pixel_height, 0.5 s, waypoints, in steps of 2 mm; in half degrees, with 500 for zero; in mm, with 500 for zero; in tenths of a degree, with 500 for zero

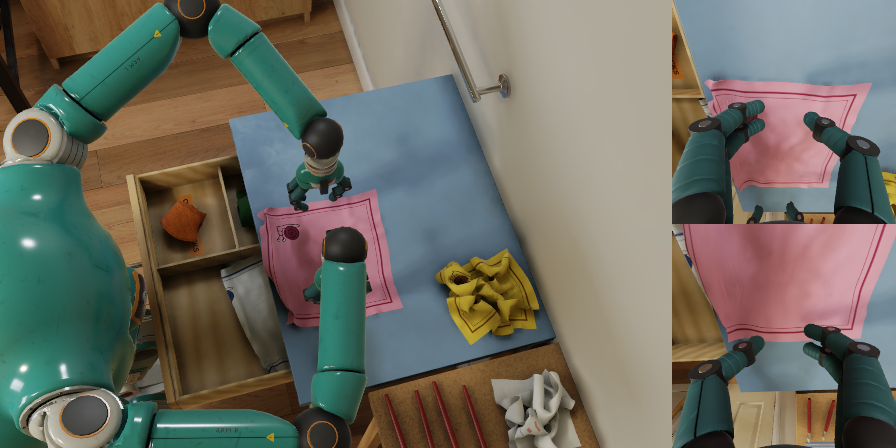R 67 1347 455, -1 100 0, 97 1 26, 43, tips 0 -31 145, 12 30 147, -12 29 147. L 30 1348 658, -1 100 0, 98 0 21, 43, tips 0 31 145, 12 -29 147, -12 -29 147. Base. Camera 2180, 4 91 41, 100 -5 0

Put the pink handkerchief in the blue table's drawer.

R355293406500504500501t500500500i500501500m500501500 L339201406500501500501t500500500i500500500m500500500
